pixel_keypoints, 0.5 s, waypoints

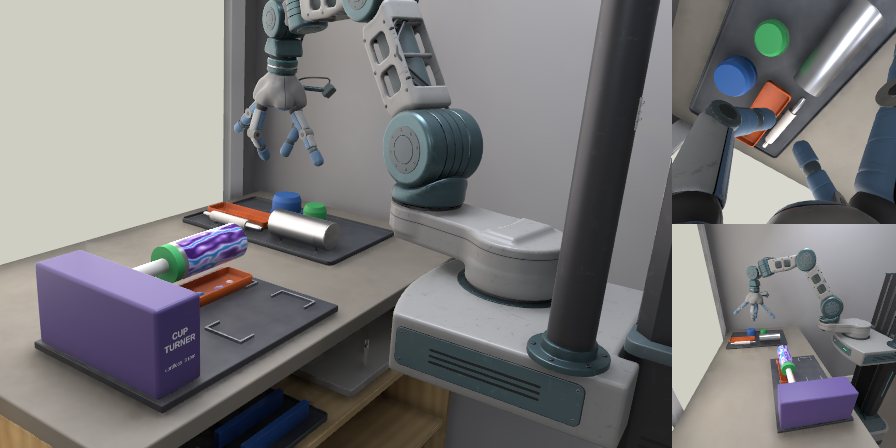R -124 -152 1402, -11 92 39, -70 20 -68, 33, tips 0 -25 158, 124 0 138, 0 27 158, -124 0 138. Base. Camera 467, 6 -95 -30

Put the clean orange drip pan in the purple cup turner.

R422353574423426574410432575t500501499i501500500m500497500r499500500 B500500500
